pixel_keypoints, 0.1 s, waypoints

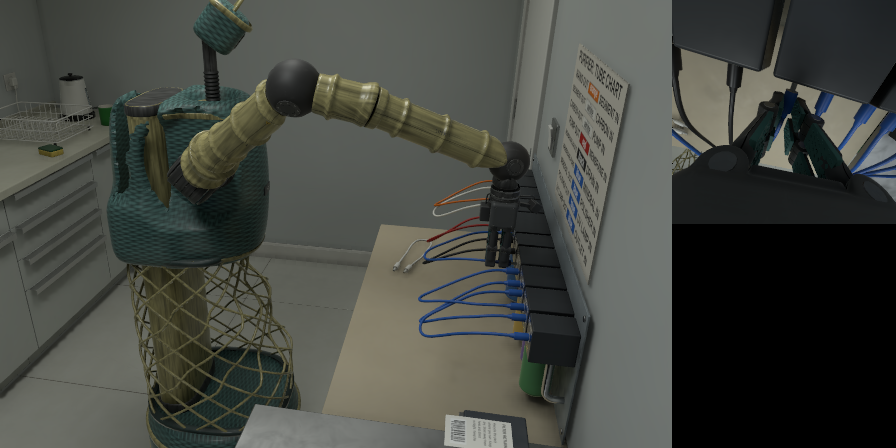R 370 77 1386, 0 91 41, -20 40 -90, 13. Base. Camera 1688, 0 -91 -41

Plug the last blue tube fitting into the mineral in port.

R671477501665545497664551505 B500500501
